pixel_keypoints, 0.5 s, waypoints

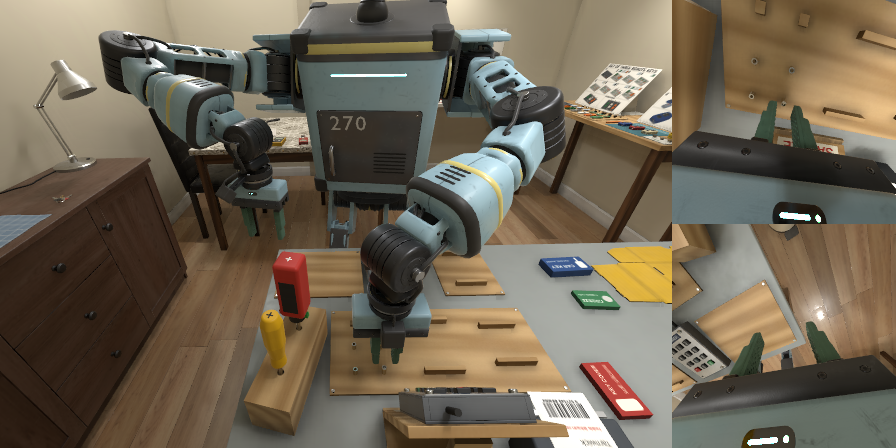R -156 17 685, 4 85 53, -97 -10 22, 60. L 83 219 513, 2 85 53, 100 -2 -2, 21. Base. Camera 510, -3 -85 -53

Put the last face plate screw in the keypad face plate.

R421437500 L552629514560702511536702511 B499500500
